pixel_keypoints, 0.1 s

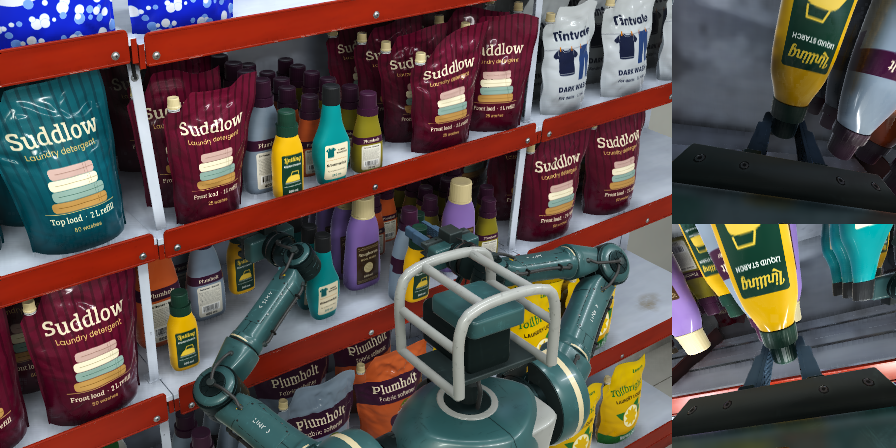R 168 12 1836, -56 -39 73, -83 26 -50, 31. L -206 0 1892, -67 -35 65, -74 32 -59, 31. Base. Camera 2121, 0 -88 -47

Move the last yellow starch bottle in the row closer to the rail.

R620544500585504495577509504 L438531498399503503406497493 B500500500
